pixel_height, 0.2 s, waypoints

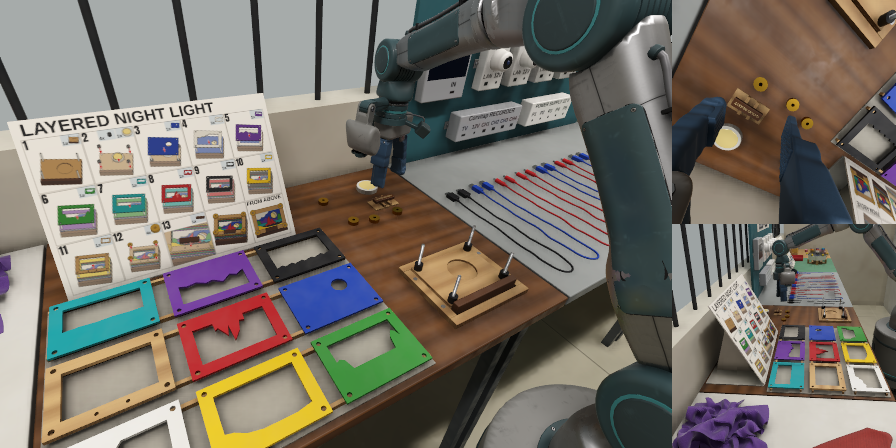R 116 407 736, -5 100 -8, -64 -9 -76, 68. Base. Camera 503, 3 59 81, 100 -5 0

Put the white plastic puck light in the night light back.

R369169088501488501500 B500500500
